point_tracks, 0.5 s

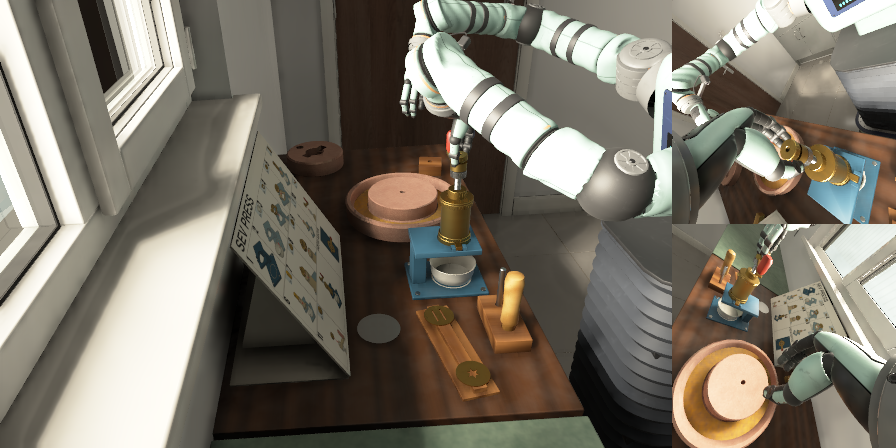R 177 -253 1195, 6 86 51, -54 46 -70, 35, tips 13 16 105, 17 63 106, 3 63 105. L 212 -118 936, 6 86 51, -47 47 -74, 31, tips 13 -18 105, 18 -61 105, 3 -61 105. Base. Camera 661, -5 -85 -52
0: (416.9, 51.7, 1.134)
1: (421.1, 103.6, 1.215)
2: (410.1, 111.3, 1.176)
3: (0.013, 0.016, 0.105)
4: (0.017, 0.063, 0.106)
5: (0.003, 0.063, 0.105)
10: (462.6, 85.0, 0.875)
11: (453.6, 159.8, 0.917)
12: (462.7, 148.6, 0.955)
13: (0.013, -0.018, 0.105)
14: (0.018, -0.061, 0.105)
15: (0.003, -0.061, 0.105)
base: (0.000, 0.000, 0.000)

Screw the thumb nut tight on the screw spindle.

0: (417.1, 51.6, 1.133)
1: (421.3, 103.5, 1.213)
2: (410.3, 111.2, 1.175)
3: (0.013, 0.015, 0.104)
4: (0.017, 0.064, 0.105)
5: (0.004, 0.063, 0.105)
10: (463.0, 85.4, 0.874)
11: (468.7, 159.3, 0.916)
12: (448.8, 149.5, 0.955)
13: (0.013, -0.017, 0.105)
15: (0.003, -0.060, 0.105)
